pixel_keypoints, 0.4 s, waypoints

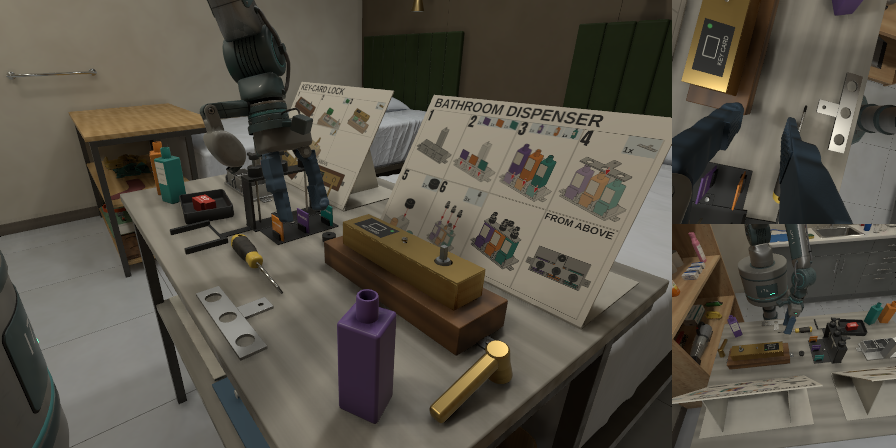R -77 -16 647, 19 97 15, -83 24 -50, 50. Camera 357, -2 -91 -40

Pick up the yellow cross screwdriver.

R377406636413494597376508604
